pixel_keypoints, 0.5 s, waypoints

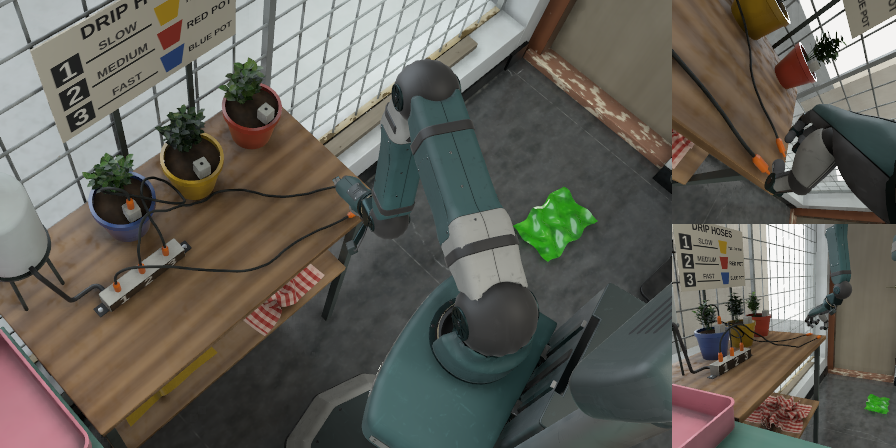R 37 -45 1661, 7 21 97, -58 -79 21, 19, tips 17 23 106, 17 70 108, 6 43 75. Camera 1487, 12 -46 -88

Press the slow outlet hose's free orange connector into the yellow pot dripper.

R514450509525482508512459509t500500500i500501500m500500500
